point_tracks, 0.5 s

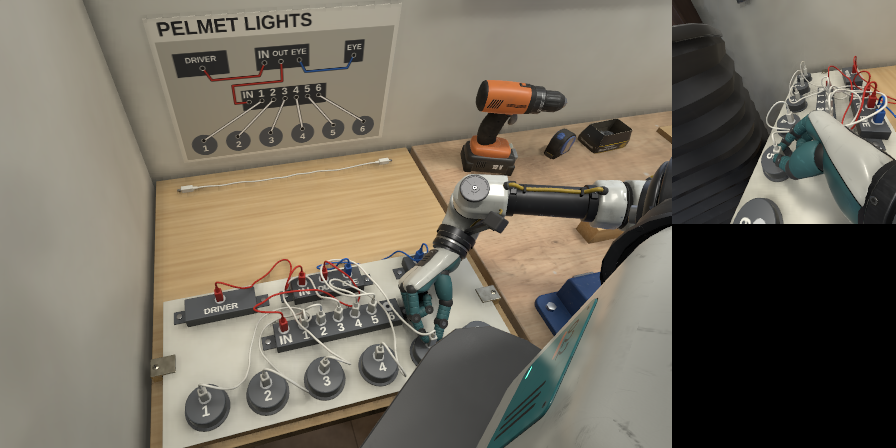R 155 178 681, 11 99 -2, -97 10 -20, 0, tips 17 39 124, 17 59 126, 7 45 64, -10 43 56, -22 42 51. Base. Camera 677, 4 -67 -74
0: (421.8, 258.7, 0.684)
1: (436.1, 331.2, 0.683)
2: (424.7, 333.2, 0.679)
3: (0.017, 0.039, 0.124)
4: (0.017, 0.059, 0.126)
5: (0.007, 0.045, 0.064)
6: (-0.010, 0.043, 0.056)
7: (-0.022, 0.042, 0.051)
base: (0.000, 0.000, 0.000)

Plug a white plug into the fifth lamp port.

0: (421.4, 260.8, 0.683)
1: (435.8, 333.3, 0.683)
2: (424.3, 335.3, 0.679)
3: (0.016, 0.039, 0.124)
4: (0.017, 0.058, 0.126)
6: (-0.010, 0.043, 0.057)
